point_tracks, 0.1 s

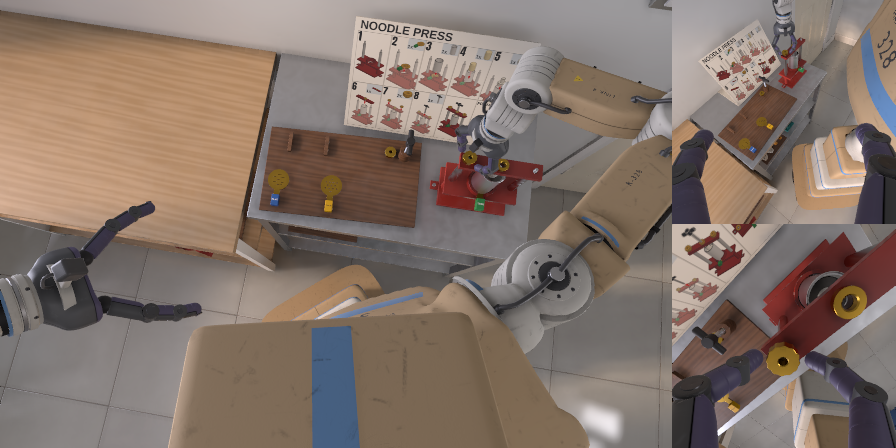R 295 -146 946, 0 19 98, 59 79 -16, 38, tips 0 -27 146, 0 27 147. L -219 45 560, 68 -23 70, 46 87 -16, 126, tips 0 75 146, 0 -74 147. Base. Camera 1921, 0 -19 -98
0: (488.8, 134.4, 0.829)
1: (461.5, 145.9, 0.951)
2: (478.3, 166.3, 0.942)
3: (0.000, -0.027, 0.146)
4: (0.000, 0.027, 0.147)
10: (61.9, 289.6, 0.476)
11: (188.9, 309.0, 0.548)
12: (143.4, 209.0, 0.571)
13: (0.000, 0.075, 0.146)
14: (0.000, -0.074, 0.147)
base: (0.000, 0.000, 0.000)

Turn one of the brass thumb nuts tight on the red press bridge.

0: (488.7, 134.5, 0.829)
1: (457.2, 151.1, 0.949)
2: (482.3, 160.9, 0.945)
10: (61.7, 289.6, 0.476)
11: (188.7, 308.9, 0.548)
12: (143.2, 208.9, 0.571)
